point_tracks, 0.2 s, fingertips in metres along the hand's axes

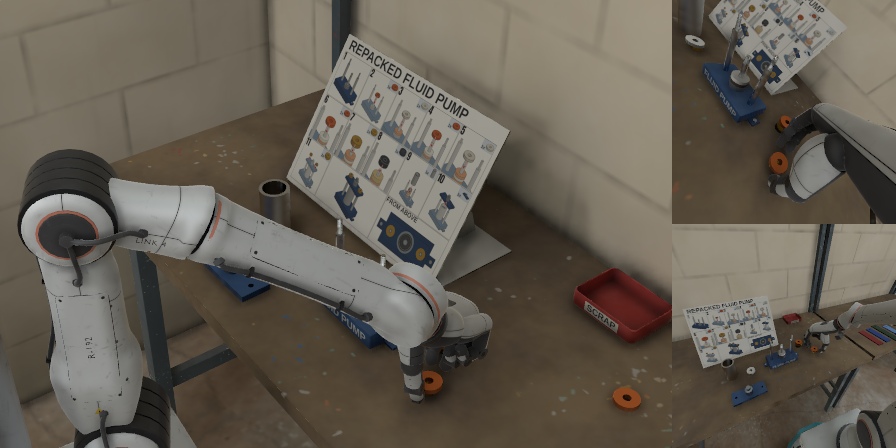R 136 220 1479, 2 78 62, 49 -55 67, 53, tips 21 29 177, 34 103 179, 9 103 178, -14 57 94, -31 56 84. Base. Camera 1104, 0 -80 -60
0: (431.1, 313.2, 1.404)
1: (416.7, 389.0, 1.454)
2: (438.3, 356.7, 1.504)
3 thumb: (0.021, 0.029, 0.177)
4 index: (0.034, 0.103, 0.179)
5 middle: (0.009, 0.103, 0.178)
6 ring: (-0.014, 0.057, 0.094)
7 little: (-0.031, 0.056, 0.084)
base: (0.000, 0.000, 0.000)

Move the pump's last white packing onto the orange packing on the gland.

0: (429.6, 291.4, 1.389)
1: (415.6, 369.0, 1.438)
2: (436.7, 336.6, 1.488)
6 ring: (-0.014, 0.057, 0.093)
7 little: (-0.030, 0.056, 0.084)
